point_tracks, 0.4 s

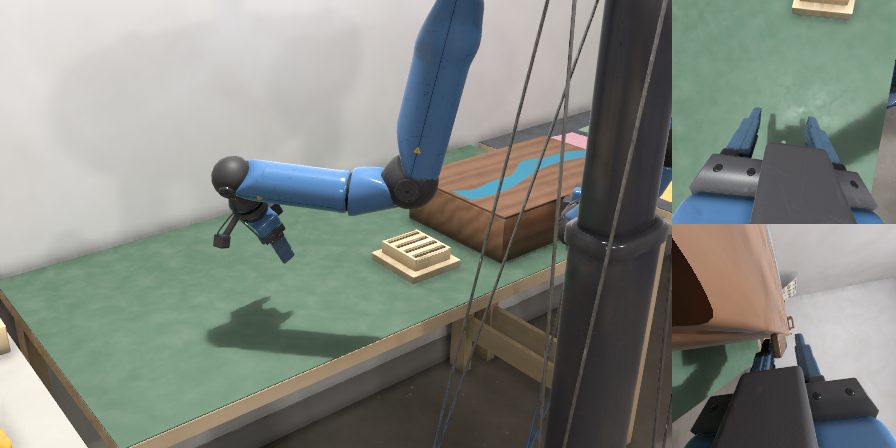R 604 -75 1949, 42 -39 82, -1 -91 -42, 31. L -120 43 1647, 29 57 77, 62 50 -61, 63. Base. Camera 1678, -1 -91 -42
0: (580.8, 210.5, 1.851)
1: (588.5, 201.5, 1.960)
2: (591.0, 181.5, 1.938)
10: (252.7, 209.6, 1.555)
11: (286.9, 255.4, 1.622)
12: (263.2, 234.1, 1.673)
base: (0.000, 0.000, 0.000)

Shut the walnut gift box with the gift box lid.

0: (585.5, 211.6, 1.846)
1: (597.7, 206.4, 1.953)
2: (601.2, 180.4, 1.925)
10: (252.7, 209.5, 1.555)
11: (288.3, 256.5, 1.619)
12: (262.0, 232.9, 1.675)
